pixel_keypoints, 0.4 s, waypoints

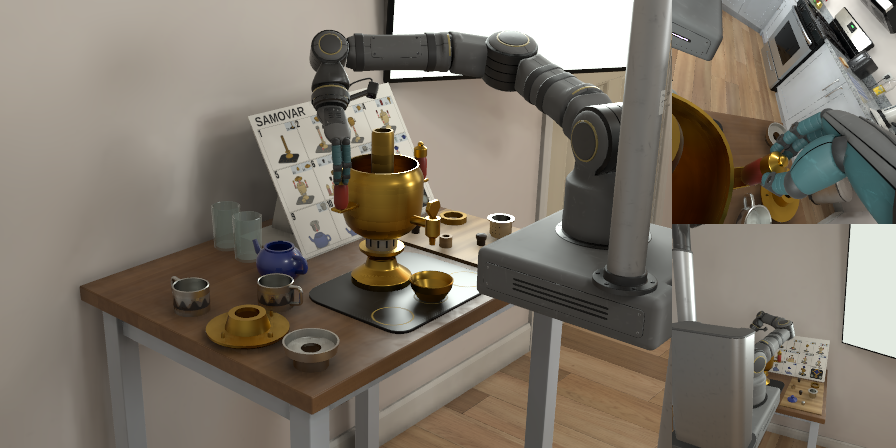R 7 -83 1653, 1 94 34, 5 34 -94, 19, tips 12 23 105, 20 55 106, 6 54 106. Base. Camera 730, -1 -94 -35

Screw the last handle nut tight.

R503322500504423495502429505t501516494i499492497m499492496 B500500500
